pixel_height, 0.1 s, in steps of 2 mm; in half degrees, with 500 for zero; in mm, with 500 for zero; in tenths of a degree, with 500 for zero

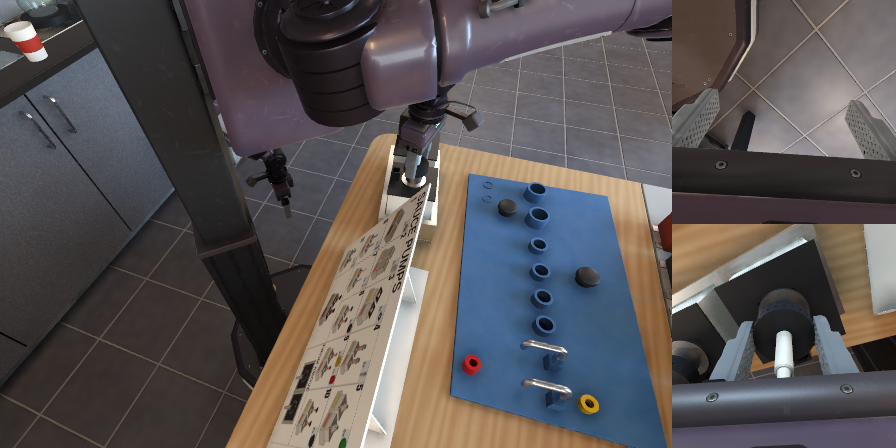R 152 516 565, 0 100 0, -55 0 -83, 49. L -213 935 842, 0 100 0, -36 0 93, 110. Base. Camera 1478, -2 78 62, 100 3 0

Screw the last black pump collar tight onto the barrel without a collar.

R416163481499558500492 L282202272 B500500500
